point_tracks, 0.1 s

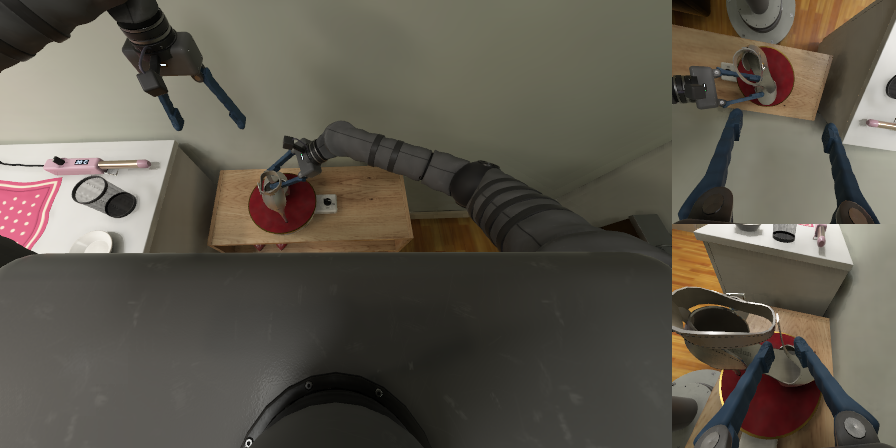R -193 -142 700, -81 31 50, -29 -95 11, 32. L -281 -227 498, 0 36 93, -100 3 -1, 124. Camera 780, 0 -36 -93
0: (301.6, 160.5, 0.640)
1: (275.5, 185.4, 0.697)
2: (271.1, 170.0, 0.703)
10: (172.2, 65.9, 0.386)
11: (176.1, 121.6, 0.497)
12: (241.3, 119.8, 0.499)

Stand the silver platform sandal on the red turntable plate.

0: (316.0, 147.5, 0.618)
1: (289.0, 176.7, 0.672)
2: (282.8, 161.2, 0.677)
